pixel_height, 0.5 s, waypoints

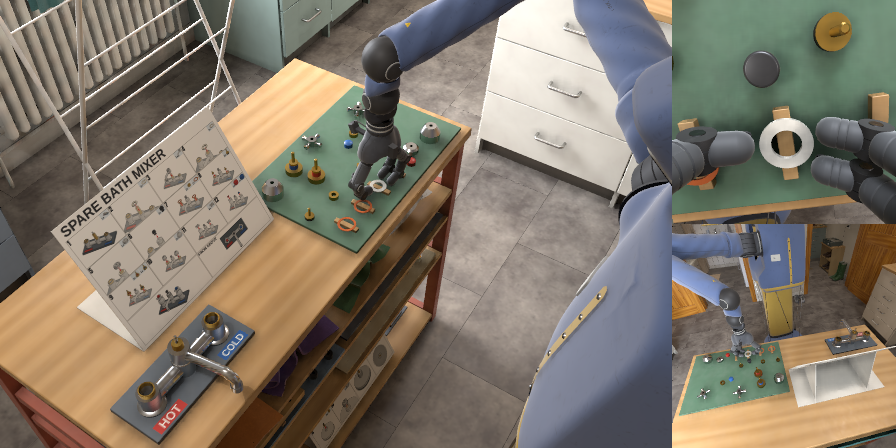R 87 1174 1177, 1 100 -1, 71 0 70, 41, tips 0 -32 159, 15 31 160, -15 31 160. Base. Camera 1192, -1 74 67, 100 1 0

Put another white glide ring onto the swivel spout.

R377186017500500500485t500507500i500491500m500491500 B500500500
